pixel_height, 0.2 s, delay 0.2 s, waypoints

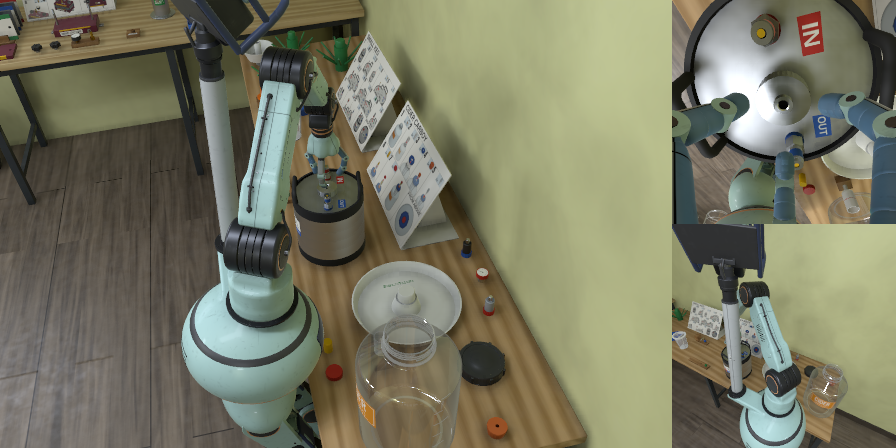R -99 1182 1504, 0 100 1, 76 0 -65, 63, tips 0 -40 146, 34 20 146, -34 20 146. Base. Camera 1460, -4 67 74, 100 6 0

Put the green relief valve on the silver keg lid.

R325170294500486500476t500514500i488493500m511492500 B500500500
